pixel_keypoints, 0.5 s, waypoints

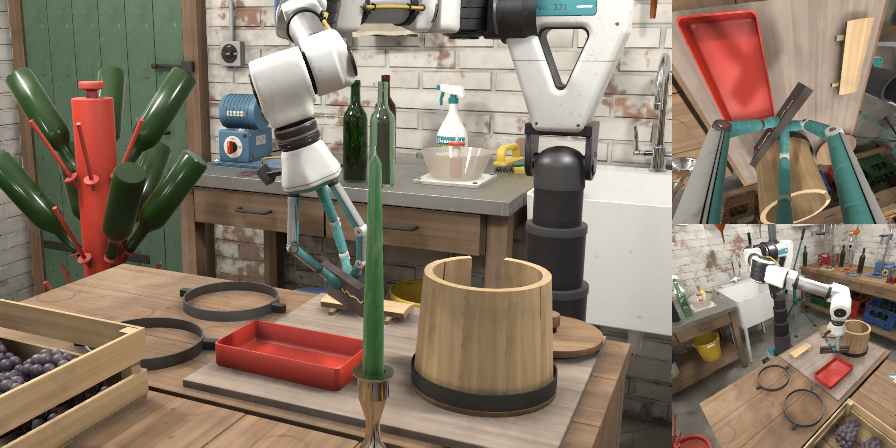R 14 78 1142, 31 92 26, 86 -38 33, 4, tips 0 -13 198, 2 5 199, -6 4 198. Base. Camera 1270, 0 -97 -23

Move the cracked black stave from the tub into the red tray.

R456489483458615487474591513t500524491i474481484m526484486 B500500500
